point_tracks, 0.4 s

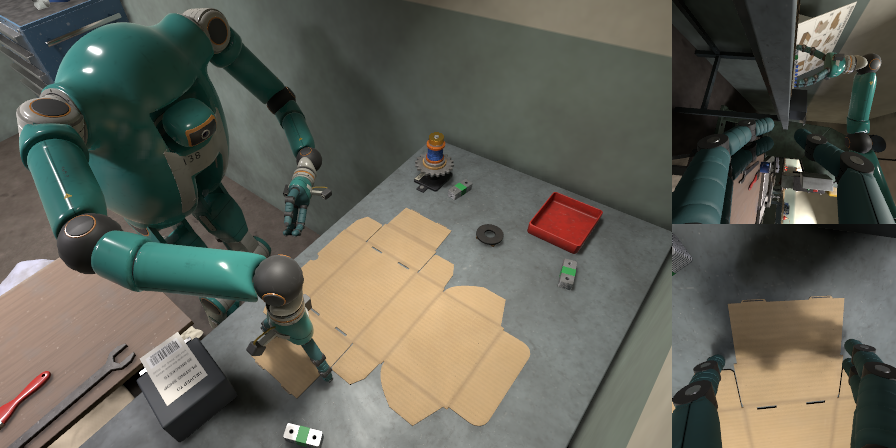R -71 232 809, 5 64 76, -74 -49 46, 126, tips 0 -75 146, 12 74 147, -12 74 147. L -113 5 1068, -17 78 -61, -10 -63 -77, 22, tips 0 20 145, 12 -19 147, -12 -19 147. Base. Camera 1614, -10 -68 -72
0: (288.1, 317.1, 0.718)
1: (325.6, 373.6, 0.776)
2: (270.0, 324.8, 0.843)
3: (0.000, -0.075, 0.146)
4: (0.012, 0.074, 0.147)
5: (-0.012, 0.074, 0.147)
10: (299.4, 189.4, 1.141)
11: (287.1, 219.7, 1.052)
12: (290.3, 230.4, 1.084)
13: (0.000, 0.020, 0.145)
14: (0.012, -0.019, 0.147)
15: (-0.012, -0.019, 0.147)
base: (0.000, 0.000, 0.000)

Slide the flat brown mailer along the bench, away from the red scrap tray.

0: (285.5, 319.3, 0.732)
1: (323.1, 374.7, 0.789)
2: (268.7, 327.1, 0.857)
10: (299.1, 189.2, 1.141)
11: (286.8, 219.5, 1.052)
12: (290.0, 230.3, 1.085)
